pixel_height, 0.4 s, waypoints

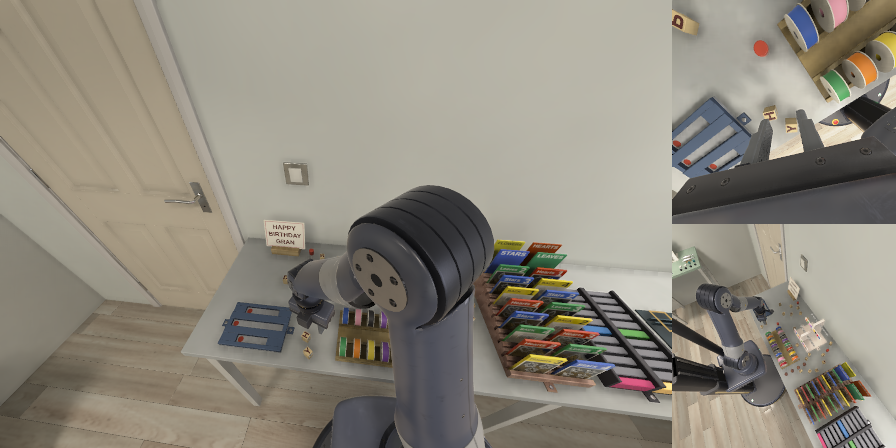R -60 634 298, 1 100 0, 89 -1 -45, 35. Base. Camera 730, 0 65 76, 100 0 0

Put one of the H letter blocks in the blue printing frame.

R304327073500502501500
